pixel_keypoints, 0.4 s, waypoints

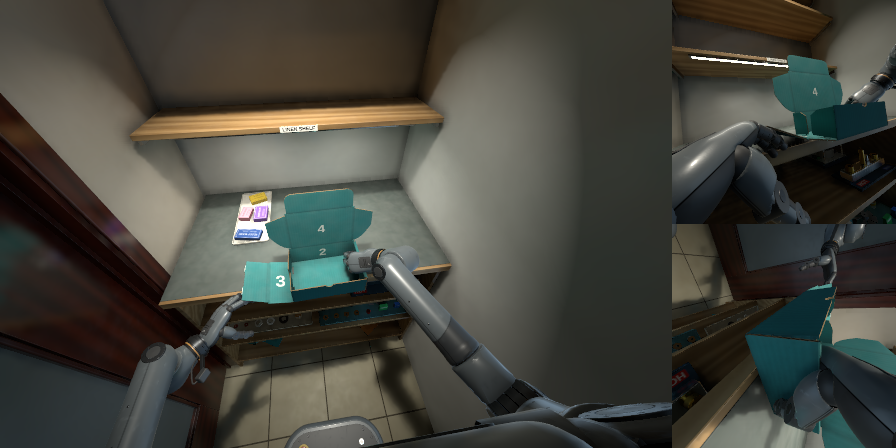R 74 130 793, -1 -2 100, -98 19 -1, 4, tips 16 38 122, 24 58 124, 6 57 123, -13 57 120. L -263 285 692, 62 18 76, -2 98 -22, 83, tips 17 3 124, 28 -96 125, 6 -96 125, -17 -97 121. Base. Camera 1524, 0 -72 -70

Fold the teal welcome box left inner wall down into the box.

R524566513522555511519556512t505528486i499483493m500494498r500499500 L372612457410633460417599451t501472500i499516501m500509500r500504500 B500500500
